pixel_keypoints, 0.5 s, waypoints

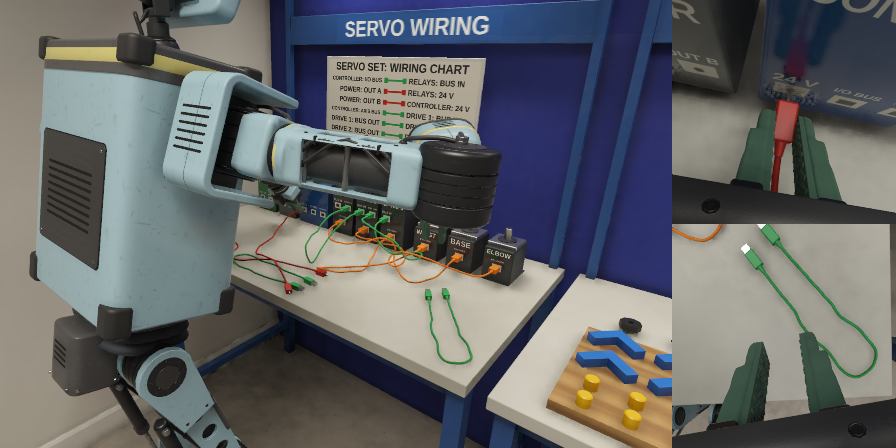R 209 24 960, 14 80 58, 85 20 -49, 25. L -139 -54 1627, 39 58 72, 77 23 -60, 15. Base. Camera 566, 2 -94 -34

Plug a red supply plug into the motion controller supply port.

R595444500 L449444509466476512462474506 B500500500
